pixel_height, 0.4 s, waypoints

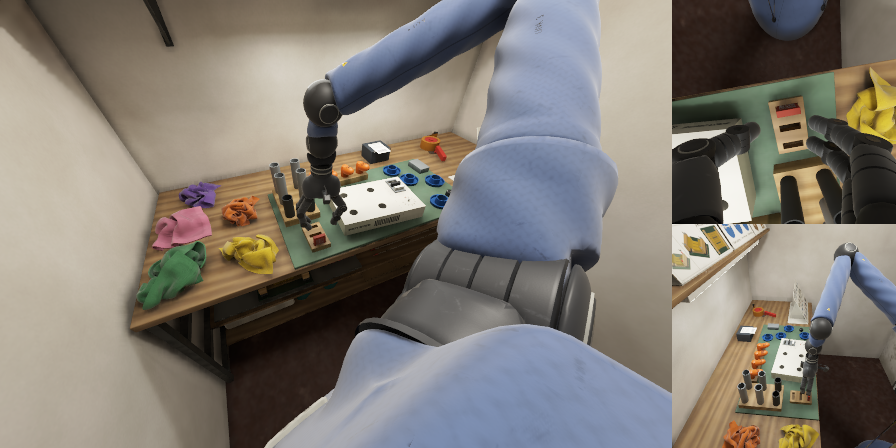R -50 507 536, -5 100 -2, -98 -6 -18, 62, tips 0 -43 176, 15 41 178, -15 42 178. Base. Head -46 44. Camera 630, 0 70 72, 100 0 0

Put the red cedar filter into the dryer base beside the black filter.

R318232071499500501500t500499500i500500500m500500500 B500500500
